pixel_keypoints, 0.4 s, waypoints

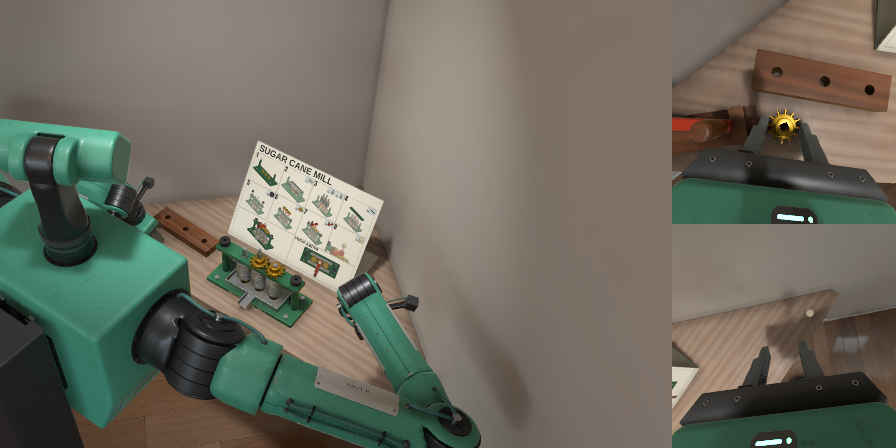R 116 268 1547, 33 61 72, 19 70 -68, 41. L -501 29 1919, 16 43 89, 80 47 -37, 46. Base. Camera 1443, 8 -70 -71

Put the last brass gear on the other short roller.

R535638500548663500555697500 L299487500321517504315512495 B500500500
